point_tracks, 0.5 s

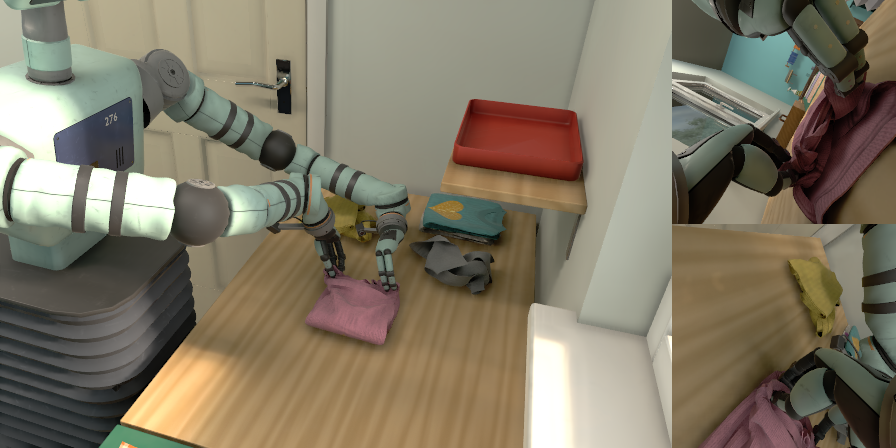R -4 100 1153, 18 97 13, 36 -19 92, 0, tips 14 36 102, 17 49 105, 3 48 104. L 107 122 1123, 13 99 -7, 24 4 97, 2, tips 13 -33 103, 17 -48 105, 3 -47 104. Base. Camera 723, 2 -85 -52
0: (321.9, 214.5, 1.138)
1: (331.1, 273.0, 1.144)
2: (334.6, 270.4, 1.162)
3: (0.014, 0.036, 0.102)
4: (0.017, 0.049, 0.105)
5: (0.003, 0.048, 0.104)
10: (380.7, 224.8, 1.132)
11: (389.4, 283.9, 1.134)
12: (387.8, 284.6, 1.113)
13: (0.013, -0.033, 0.103)
14: (0.017, -0.048, 0.105)
15: (0.003, -0.047, 0.104)
base: (0.000, 0.000, 0.000)

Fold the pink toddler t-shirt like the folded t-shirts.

0: (321.6, 214.0, 1.138)
1: (331.7, 272.1, 1.148)
2: (335.3, 269.2, 1.166)
3: (0.014, 0.041, 0.100)
4: (0.017, 0.042, 0.103)
5: (0.003, 0.046, 0.104)
10: (381.5, 223.6, 1.137)
11: (390.2, 282.5, 1.138)
12: (388.6, 283.2, 1.117)
13: (0.013, -0.031, 0.104)
14: (0.017, -0.049, 0.105)
15: (0.003, -0.050, 0.105)
